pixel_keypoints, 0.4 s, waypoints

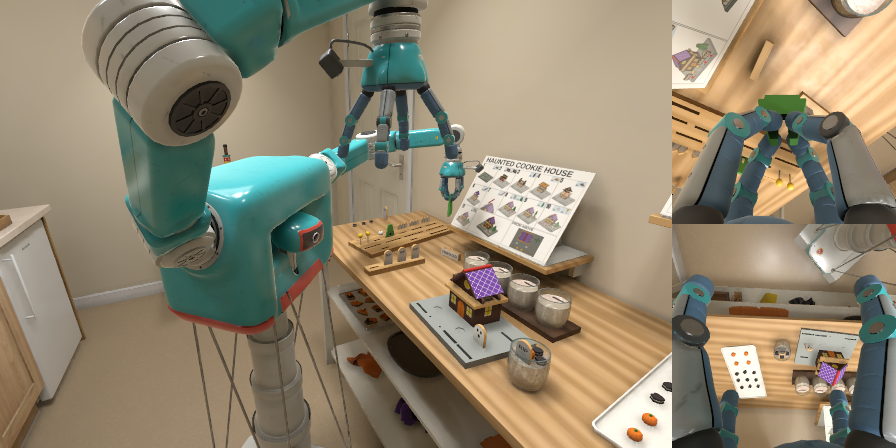R 78 -99 466, 5 94 33, 35 -33 88, 126, tips 0 -73 123, 72 0 123, 0 72 123, -72 0 123. L 408 -97 1240, 5 94 33, 26 30 -92, 10, tips 0 11 123, 11 0 123, 0 -12 122, -12 0 123. Base. Camera 598, -5 -94 -33

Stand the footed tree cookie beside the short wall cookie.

R558241500544402500567378500 L642421362641480370636477362t500495498i494500497m500505497r507500497
